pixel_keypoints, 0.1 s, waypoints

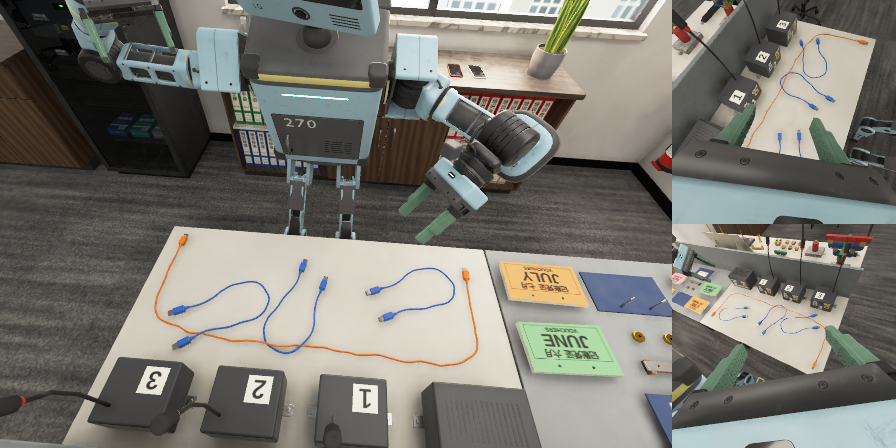R -390 -345 617, 37 93 7, -86 36 -36, 110. L 148 -3 593, -66 67 34, -20 -59 78, 76. Base. Camera 789, 3 -64 -77

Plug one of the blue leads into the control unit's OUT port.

R278151500337231500266245500 L612498642561534611576572662
